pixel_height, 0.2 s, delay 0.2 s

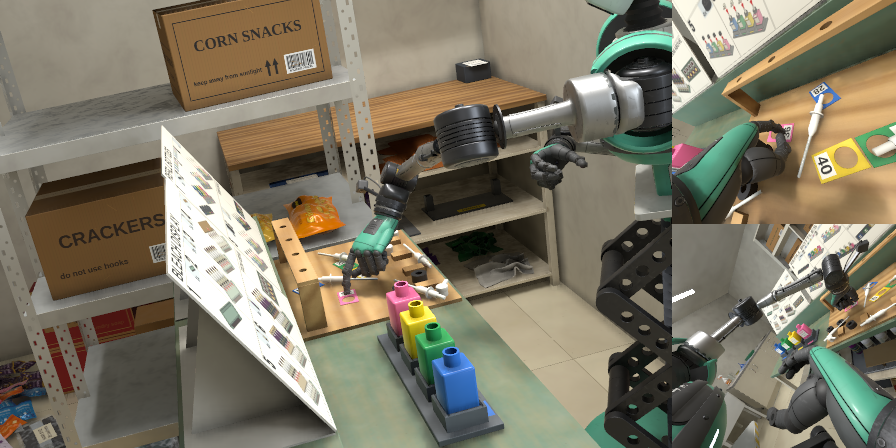R 382 524 1537, 28 1 -96, -96 1 -28, 51, tips 15 14 124, 24 80 126, 6 80 125, -10 40 66, -21 39 60. L -42 689 1508, 0 100 0, 75 0 67, 0, tips 33 -78 95, 29 -109 121, 5 -40 64, -10 -37 58, -22 -37 55. Base. Camera 707, -6 34 94, 99 17 0

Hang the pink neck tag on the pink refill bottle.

R566167183500500500499t500500500i500500500m499499500r500500500l500500500 L370268045500500499500t499500500i500500501m500500500r500500501l500500500
